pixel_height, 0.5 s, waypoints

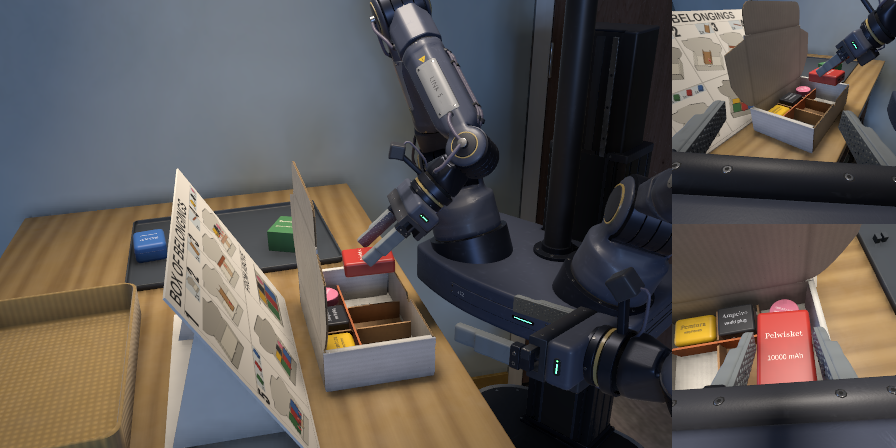R 33 461 957, -74 68 -5, -8 -2 100, 55. L 169 413 653, -69 7 72, 72 13 68, 110. Base. Camera 586, -2 40 92, 100 4 0

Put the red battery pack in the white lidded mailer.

R380272111497489505490 L495318172500500500500 B500500500
